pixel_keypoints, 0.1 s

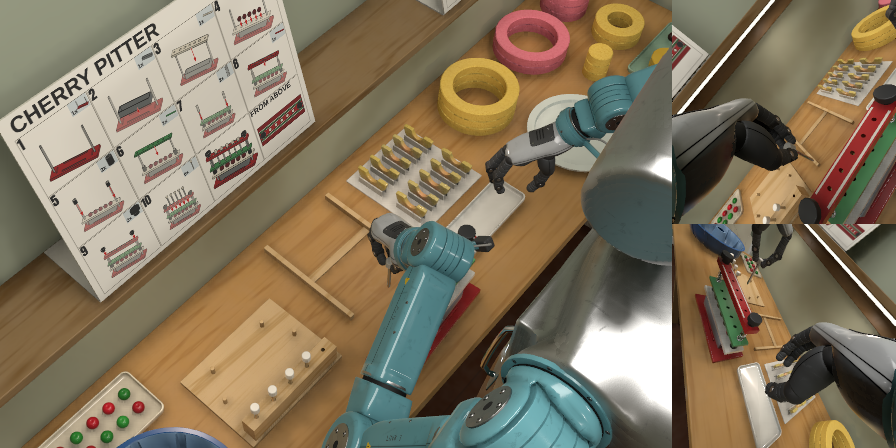R 307 -67 1494, -7 58 81, -100 -8 -3, 37, tips 15 21 124, 24 73 125, 7 73 125. L 86 58 1372, -4 53 85, 55 72 -42, 6, tips 15 -36 124, 24 -56 125, 6 -57 125. Base. Camera 1383, 0 -58 -82

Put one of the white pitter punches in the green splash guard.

R696371500693442500663438500t500500500i500500500m500500500 L593458498586529499579515497t502485495i498507497m499506497 B500500500
